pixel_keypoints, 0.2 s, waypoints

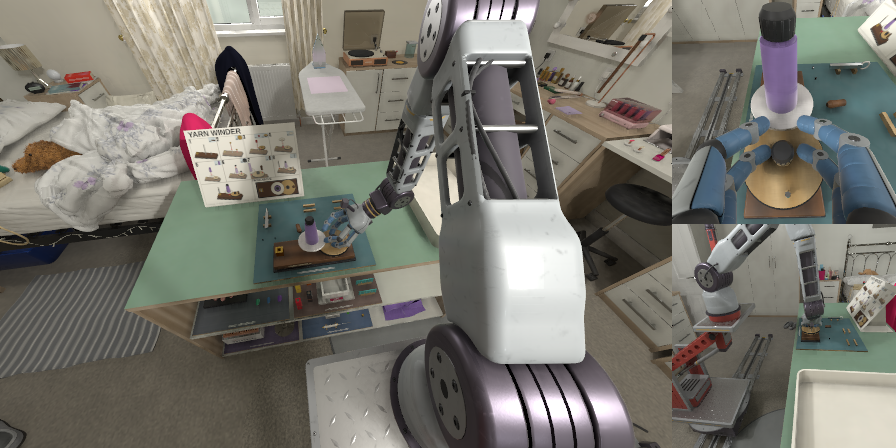R -18 38 735, -76 52 40, -17 -75 65, 29, tips 18 -23 147, 18 22 147, -18 23 147, -18 -23 146. Base. Head -10 49. Camera 1456, 0 -66 -75

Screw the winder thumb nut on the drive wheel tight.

R519483511i500500500m500500500r500500500 B500500500 E500500
